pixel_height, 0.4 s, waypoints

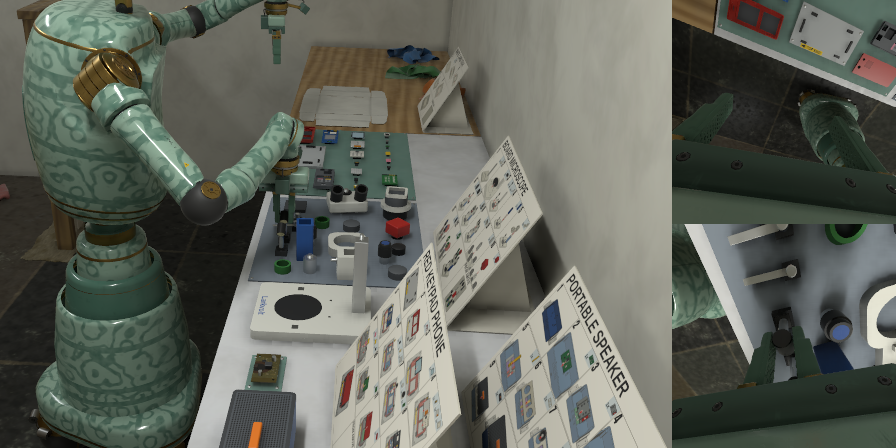R -99 762 1568, 0 100 -1, 100 0 -4, 21. L -160 532 2192, 0 100 0, 10 0 -100, 110. Base. Camera 826, 1 44 90, 100 -3 0

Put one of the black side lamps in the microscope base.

R283213070500500500479 L276054294 B500500500
